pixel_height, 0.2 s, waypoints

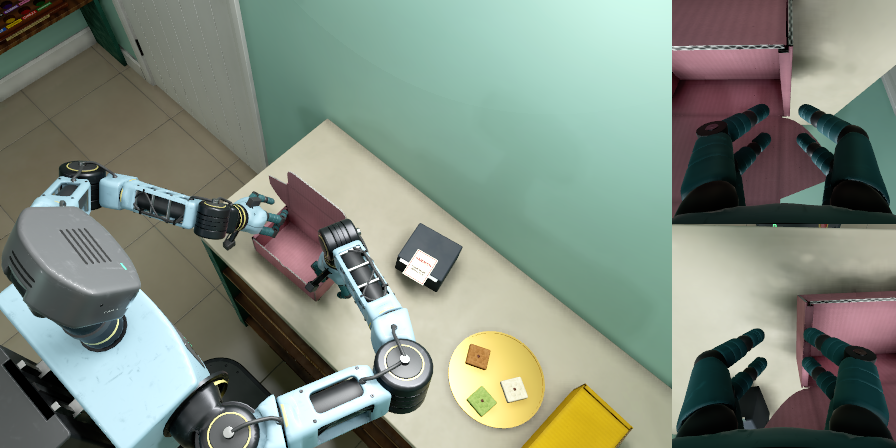R 9 1183 472, -1 100 1, -73 -1 68, 40, tips 18 -28 131, 19 28 131, -19 29 131, -19 -28 131. L -145 1165 639, 47 74 48, -72 1 69, 29, tips 19 22 131, 19 -23 131, -19 -23 131, -19 23 131. Base. Camera 1270, 0 89 46, 100 -1 0

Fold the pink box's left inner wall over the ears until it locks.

R337282076499500499501t500500499i500500500m500498501r500499500 L272213104501500500501t500500500i500500500m500501499r500500500 B500500500
